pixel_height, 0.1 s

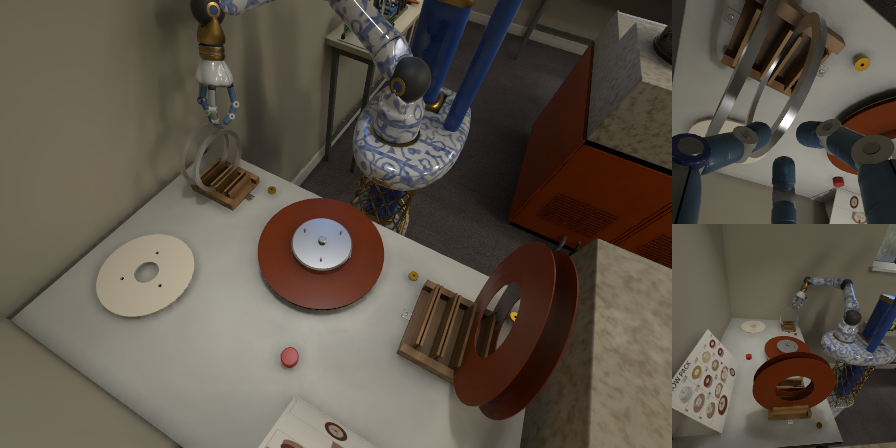R -273 576 720, -3 93 -37, 90 -14 -42, 22, tips 0 -19 146, 17 10 147, -17 9 147. Base. Camera 810, 7 82 56, 100 -8 0

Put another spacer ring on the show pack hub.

R219122226501500502499t500500500i500500500m500500500 B500500500
